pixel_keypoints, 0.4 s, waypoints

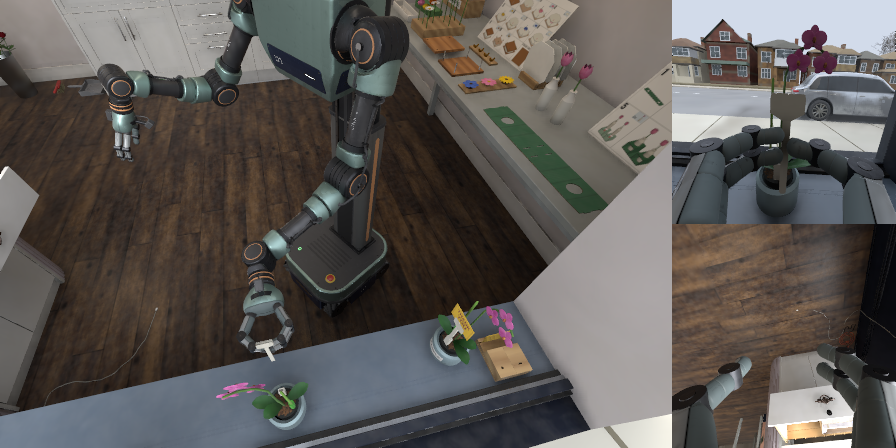R -677 -250 1049, -29 62 73, 5 77 -63, 72, tips 0 -45 146, 12 44 146, -12 44 147. L -138 261 653, 24 74 -63, -97 19 -14, 2, tips 0 11 130, 12 -8 131, -12 -8 131. Base. Camera 844, -1 -63 -78

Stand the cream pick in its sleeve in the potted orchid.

R291337495303371498292399492t500499500i500500500m500500500 L430611499432689499440687498t500497498i500502498m500503499 B497502501
